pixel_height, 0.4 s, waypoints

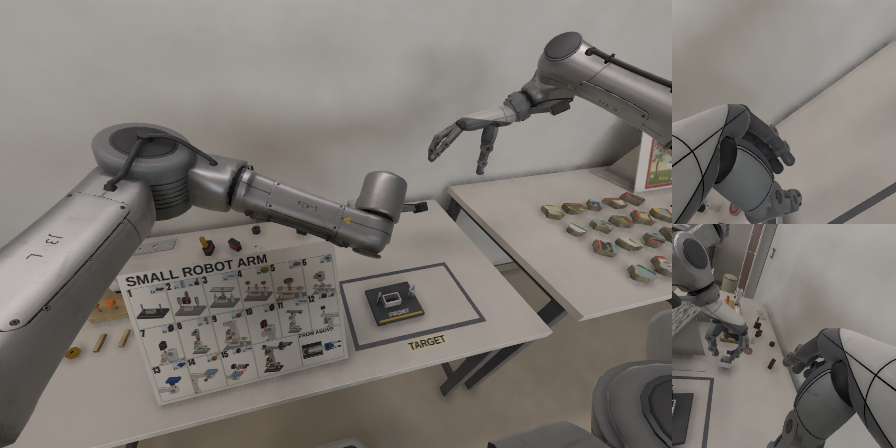R 303 285 553, -23 96 -14, -94 -18 31, 104, tips 9 -10 133, 25 112 135, 6 113 135, -11 113 131. L 76 441 465, 1 100 5, 20 4 -98, 27, tips 15 -29 134, 25 -72 135, 7 -72 135, -11 -43 71. Base. Camera 637, 0 66 75, 100 0 0

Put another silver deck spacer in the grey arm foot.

R456162352t500500500i500500500m500500500r500500500 L318220221499449501501t500501500m500501500r500500499 B500500500
